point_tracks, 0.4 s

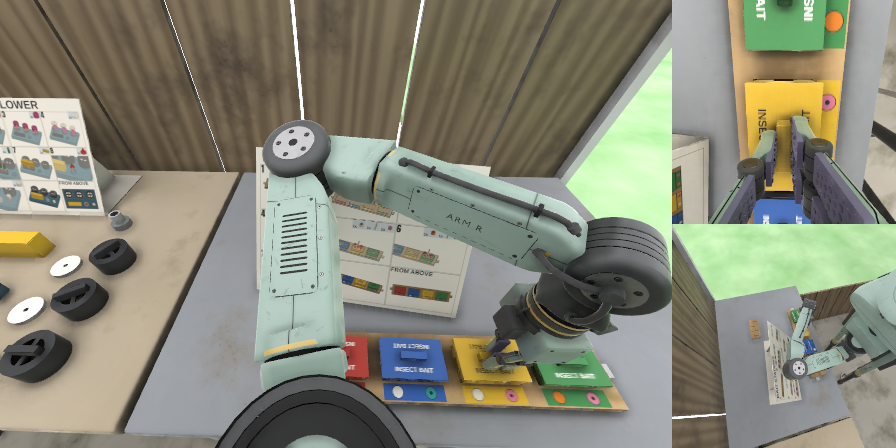R 261 209 426, 0 70 72, -3 72 -70, 11. Base. Camera 522, 0 -70 -72
0: (538.8, 321.2, 0.340)
1: (493.9, 343.5, 0.437)
2: (501.6, 364.0, 0.415)
base: (0.000, 0.000, 0.000)

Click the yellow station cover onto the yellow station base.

0: (538.2, 323.6, 0.344)
1: (495.3, 348.5, 0.437)
2: (500.3, 361.8, 0.423)
